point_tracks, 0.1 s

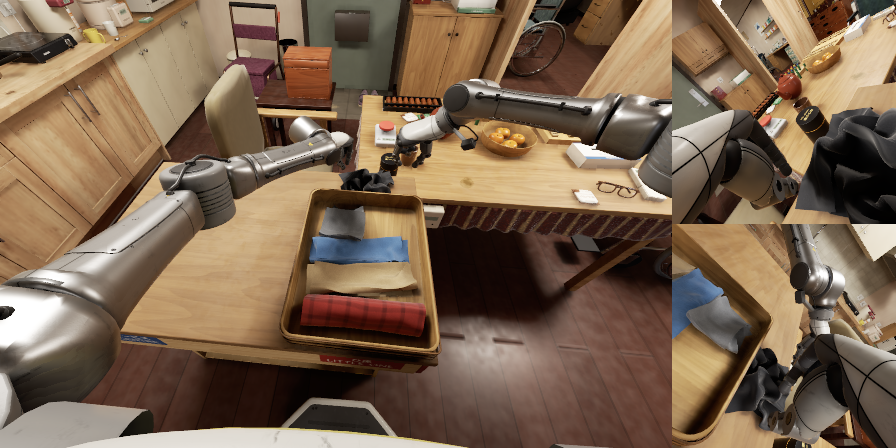R 200 -171 764, 4 46 89, -98 -16 12, 14, tips 15 29 134, 17 72 135, 7 47 81, -11 43 71. L 30 -204 918, 13 49 86, -61 72 -32, 0, tips 17 -39 134, 17 -62 136, 7 -47 81, -11 -43 72. Base. Camera 638, 0 -63 -78
0: (416.0, 129.2, 0.658)
1: (412.6, 162.8, 0.762)
2: (400.2, 161.2, 0.766)
3: (0.015, 0.029, 0.134)
4: (0.017, 0.072, 0.135)
5: (0.007, 0.047, 0.081)
6: (-0.011, 0.043, 0.071)
10: (339.7, 135.1, 0.815)
11: (342.1, 164.5, 0.915)
12: (345.6, 160.6, 0.922)
13: (0.017, -0.039, 0.134)
14: (0.017, -0.062, 0.136)
15: (0.007, -0.047, 0.081)
16: (-0.011, -0.043, 0.072)
base: (0.000, 0.000, 0.000)

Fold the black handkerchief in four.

0: (416.0, 129.2, 0.658)
1: (412.6, 162.8, 0.762)
2: (400.3, 161.2, 0.767)
4: (0.016, 0.073, 0.135)
6: (-0.011, 0.044, 0.071)
10: (339.7, 135.9, 0.817)
11: (342.1, 165.1, 0.917)
12: (345.6, 161.2, 0.924)
13: (0.016, -0.039, 0.135)
15: (0.007, -0.047, 0.080)
16: (-0.011, -0.043, 0.071)
